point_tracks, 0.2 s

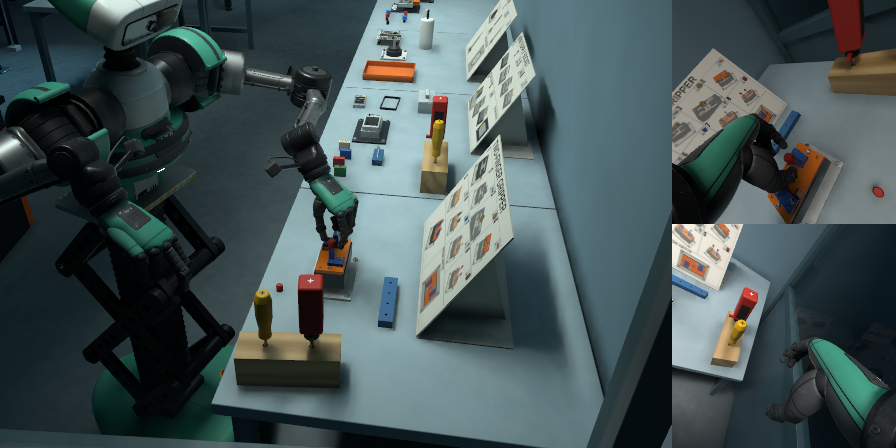R -275 85 970, -1 83 55, 90 24 -35, 65, tips 15 6 124, 23 87 126, 6 87 125, -10 40 66, -21 39 59. L -7 33 1316, -2 85 52, -77 -35 54, 18, tips 15 -24 124, 15 -70 126, 6 -44 74, -10 -40 65, -21 -40 59. Base. Camera 883, 0 -83 -55
0: (146.6, 212.6, 0.904)
1: (137.2, 269.9, 0.985)
2: (181.2, 284.8, 0.955)
3: (0.015, 0.006, 0.124)
4: (0.023, 0.087, 0.126)
5: (0.006, 0.087, 0.125)
6: (-0.010, 0.040, 0.066)
7: (-0.021, 0.039, 0.059)
10: (332.6, 188.7, 1.254)
11: (324.7, 235.4, 1.327)
12: (338.4, 241.9, 1.306)
13: (0.015, -0.024, 0.124)
14: (0.015, -0.070, 0.126)
15: (0.006, -0.044, 0.074)
16: (-0.010, -0.040, 0.065)
17: (-0.021, -0.040, 0.059)
base: (0.000, 0.000, 0.000)

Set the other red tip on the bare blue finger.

0: (146.5, 212.5, 0.904)
1: (137.1, 269.8, 0.985)
2: (181.2, 284.7, 0.955)
3: (0.014, 0.006, 0.125)
5: (0.006, 0.088, 0.125)
10: (326.2, 179.5, 1.241)
11: (318.4, 227.1, 1.314)
12: (332.4, 233.7, 1.293)
13: (0.015, -0.023, 0.124)
14: (0.015, -0.070, 0.125)
16: (-0.010, -0.040, 0.066)
17: (-0.021, -0.039, 0.060)
